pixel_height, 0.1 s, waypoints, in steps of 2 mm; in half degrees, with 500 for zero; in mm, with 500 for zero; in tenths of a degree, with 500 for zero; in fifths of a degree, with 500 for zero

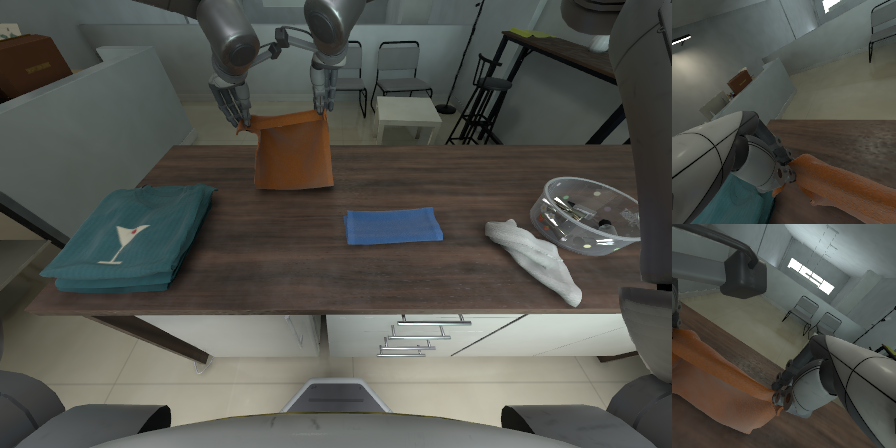R -41 237 610, -9 99 8, -3 -8 100, 0, tips 17 40 134, 25 55 136, 4 52 135, -11 51 131. L -248 270 609, 0 99 12, 72 9 -69, 0, tips 16 -38 135, 25 -54 136, 8 -55 138, -11 -51 131. Base. Head 0 49. Camera 1379, 0 75 66, 100 0 0

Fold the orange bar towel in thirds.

R320118561500500500500t506542478i493476487m502488493r500500500 L243130544499496501500t506454476i493525487m497515491r500500500 B500500500 E504498
